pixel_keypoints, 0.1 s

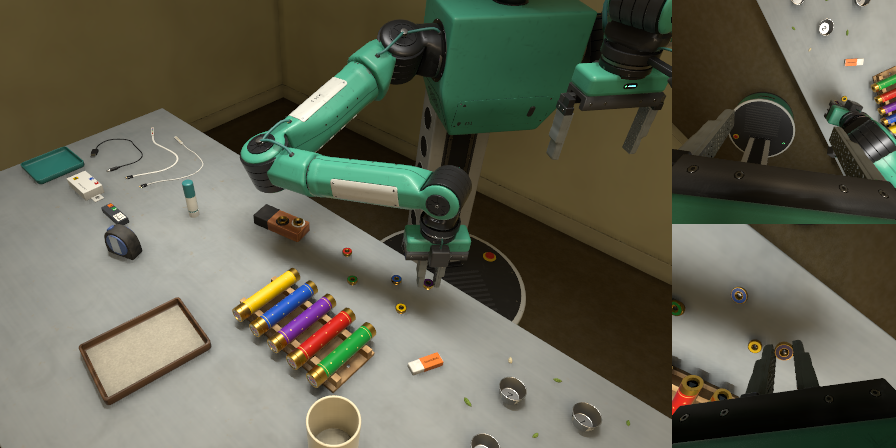R 177 106 987, -2 76 65, 100 0 3, 20. L 376 -113 754, -1 76 65, -99 9 -11, 110. Camera 793, 1 -76 -65

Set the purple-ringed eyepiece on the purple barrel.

R620526492604595493614595492 L785267500
